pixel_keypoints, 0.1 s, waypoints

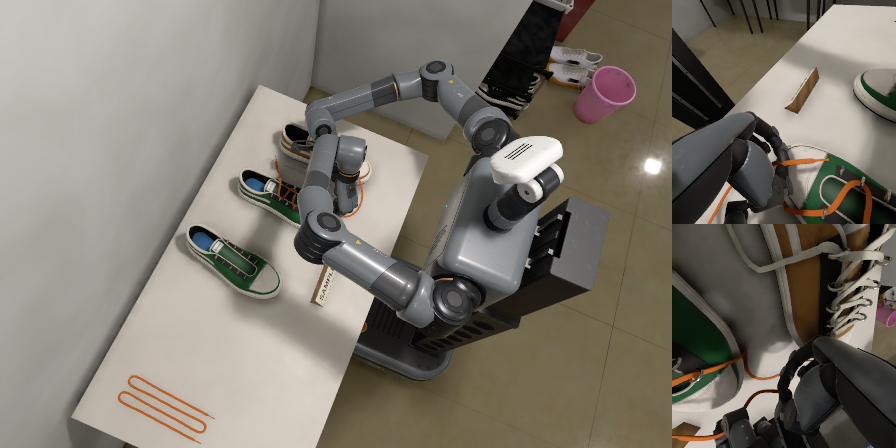R 22 -94 1507, 23 96 13, 32 -20 93, 0, tips 17 39 108, 24 50 110, 6 45 64, -14 43 56. L -26 -46 1483, -54 22 81, -48 -87 -9, 0, tips 17 -39 107, 24 -50 108, 6 -45 64, -14 -43 56. Base. Camera 1452, 11 -34 -93

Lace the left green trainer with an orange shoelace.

R497390500t501505498i500494497m500500500r500499501 L514457500488470500492479500t501494497i500505497m500500500r500500500 B500500500
